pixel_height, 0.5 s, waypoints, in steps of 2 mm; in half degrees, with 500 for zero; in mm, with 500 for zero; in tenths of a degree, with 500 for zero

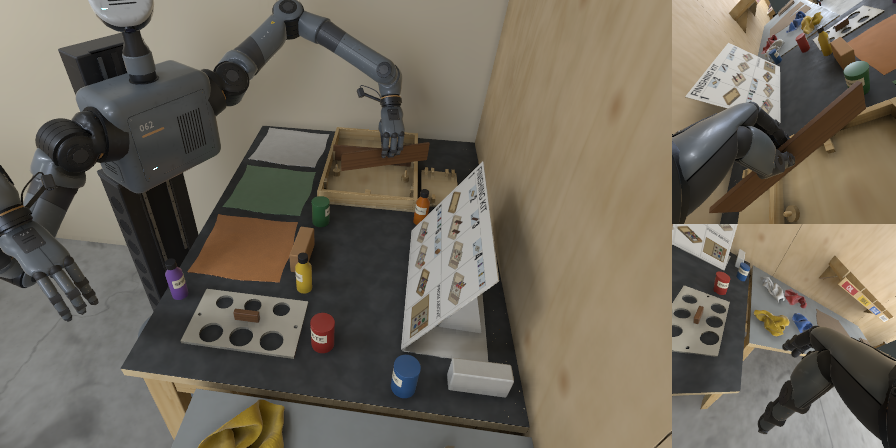R -483 612 545, 0 100 0, 78 0 -62, 96, tips 17 -13 122, 29 106 123, 6 107 125, -18 107 121. L 162 703 1193, -2 100 1, -15 -1 99, 2, tips 17 -36 123, 24 -55 124, 6 -54 124, -13 -52 121. Base. Camera 1679, 1 64 77, 100 -1 0

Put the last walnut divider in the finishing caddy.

R068286533 L371155485500532501498t504472487i499515493m500509495r500504498 B500500500
